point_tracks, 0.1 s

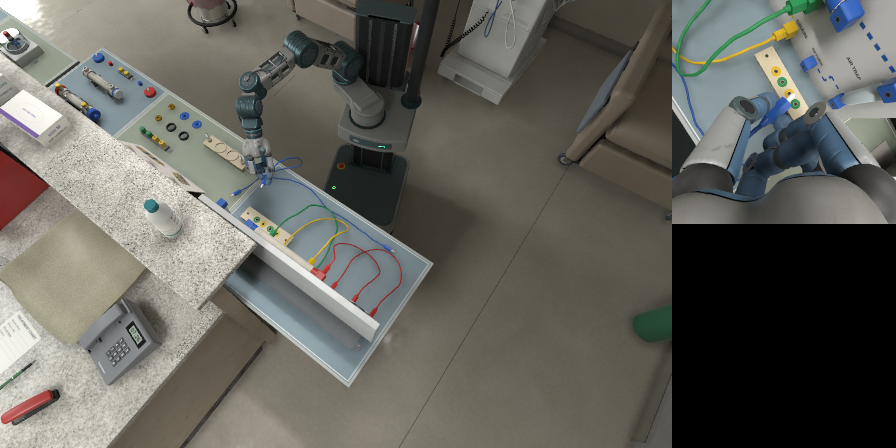R -275 -168 1447, 7 87 49, -93 -12 34, 3, tips 0 -25 165, -17 0 125, 0 -3 144, 23 0 95. Base. Camera 2247, -3 -41 -91
0: (255.3, 146.3, 1.388)
1: (263.4, 177.8, 1.443)
2: (258.1, 177.2, 1.451)
3: (0.000, -0.025, 0.165)
4: (-0.017, 0.000, 0.125)
5: (0.000, -0.003, 0.144)
6: (0.023, 0.000, 0.095)
base: (0.000, 0.000, 0.000)

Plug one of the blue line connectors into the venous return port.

0: (256.8, 159.4, 1.423)
1: (263.8, 189.6, 1.480)
2: (259.4, 188.8, 1.488)
3: (0.000, 0.009, 0.149)
4: (-0.020, 0.000, 0.121)
5: (0.000, -0.018, 0.131)
6: (0.023, 0.000, 0.099)
